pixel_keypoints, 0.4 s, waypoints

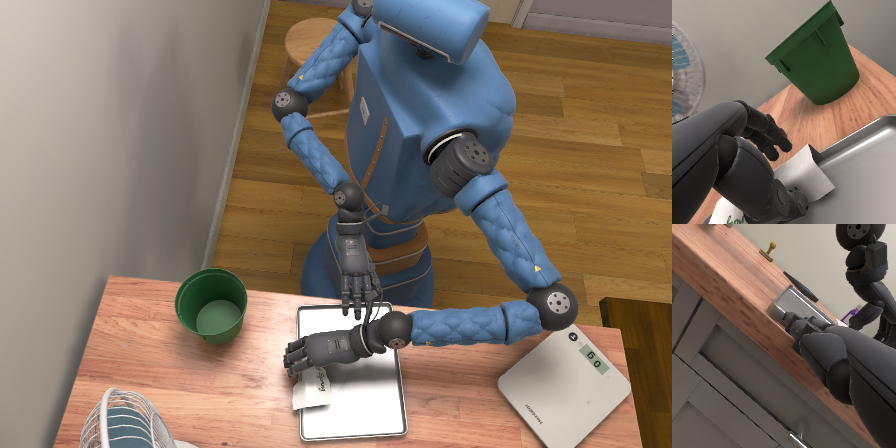R 50 150 1265, -4 74 68, 9 68 -73, 28, tips 58 103 74, 33 143 96, 6 153 101, -22 142 98. L -64 282 1105, -43 51 75, 88 5 47, 47, tips 18 -17 123, 27 -79 125, 6 -80 125, -15 -79 121. Camera 2161, 7 -49 -87

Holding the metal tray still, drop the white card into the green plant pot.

R523547513517584513519601523t500501500i498484515m500498501r501490510 L488677503480702504449704503t497505501i500501500m500500500r500499500
